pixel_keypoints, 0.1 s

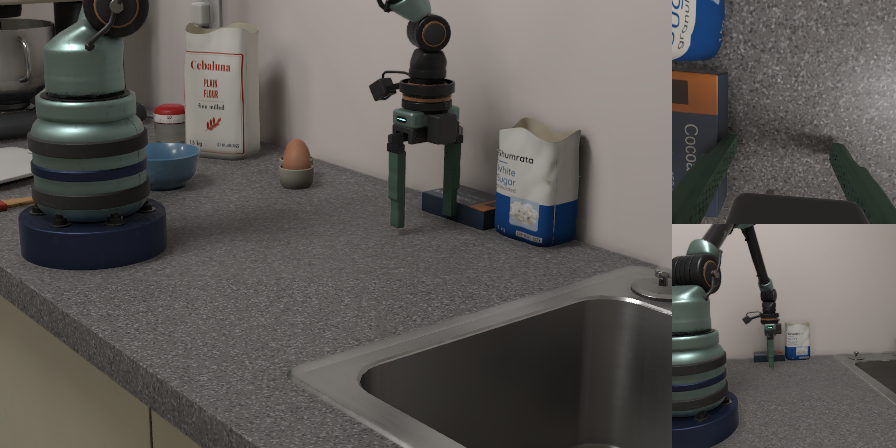R 115 -16 1428, 0 96 29, -80 17 -58, 79. Camera 414, 0 -96 -29

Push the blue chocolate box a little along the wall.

R583346495610470496550491494
